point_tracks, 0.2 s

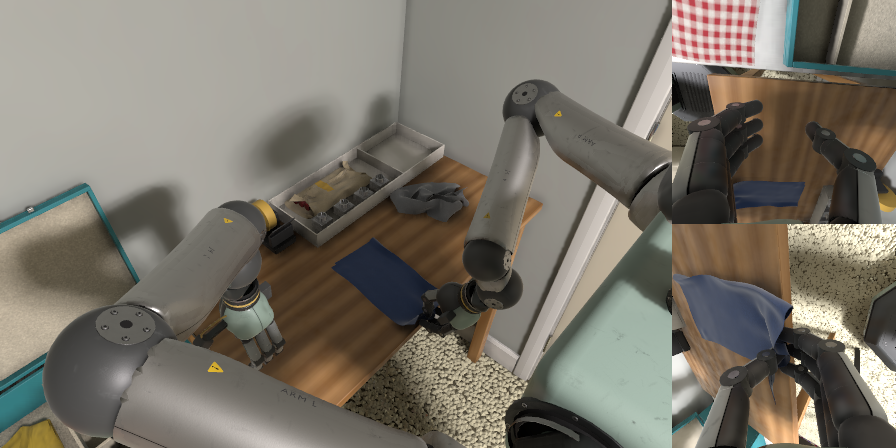R 203 195 1034, -33 37 87, 62 78 -10, 0, tips 0 -7 145, 23 1 145, 0 10 148, -23 0 145. L -153 214 870, -3 69 73, -71 -52 47, 49, tips 0 34 145, 23 -33 147, 0 -32 147, -23 -33 147. Base. Camera 886, -3 -72 -69
0: (461.5, 301.3, 0.930)
1: (427.1, 310.7, 1.035)
2: (433.0, 318.2, 1.033)
3: (0.000, -0.007, 0.145)
4: (0.023, 0.001, 0.145)
5: (0.000, 0.010, 0.148)
6: (-0.023, 0.000, 0.145)
10: (242.3, 304.9, 0.782)
11: (237.9, 330.5, 0.886)
12: (262.0, 355.1, 0.853)
13: (0.000, 0.034, 0.145)
14: (0.023, -0.033, 0.147)
15: (0.000, -0.032, 0.147)
16: (-0.023, -0.033, 0.147)
base: (0.000, 0.000, 0.000)

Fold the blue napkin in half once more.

0: (460.8, 294.9, 0.922)
1: (427.2, 306.4, 1.027)
2: (433.3, 314.0, 1.024)
3: (0.000, -0.001, 0.142)
4: (0.023, 0.002, 0.145)
5: (0.000, 0.001, 0.145)
6: (-0.023, 0.001, 0.145)
10: (242.4, 304.9, 0.782)
11: (237.8, 330.4, 0.886)
12: (262.2, 355.2, 0.853)
13: (0.000, 0.035, 0.145)
15: (0.000, -0.033, 0.147)
